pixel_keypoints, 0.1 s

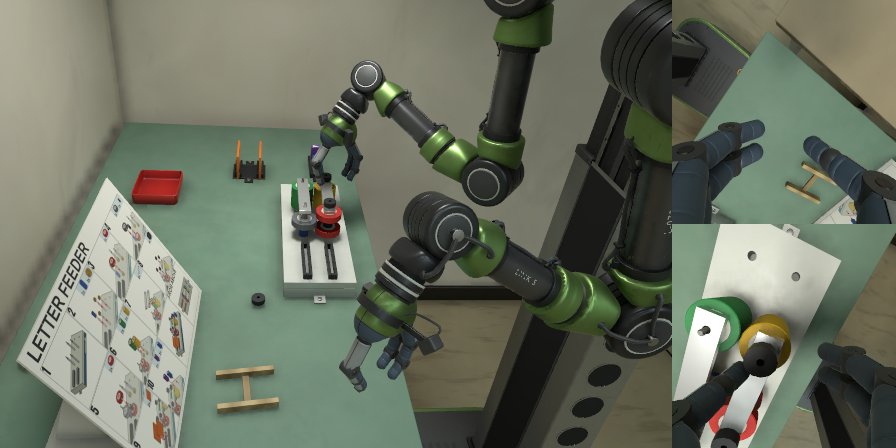R -3 -114 1322, -8 83 56, 82 -26 51, 59, tips 0 -39 145, 12 37 147, -12 38 147. L 54 207 773, -9 83 55, -78 29 -56, 34, tips 0 26 146, 12 -25 146, -12 -25 147. Base. Camera 773, 9 -83 -55

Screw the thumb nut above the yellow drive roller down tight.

R502353514483427511512416514t500500500i500500500m500500500 L549624500524732501551709498t500500500i500500500m500500500
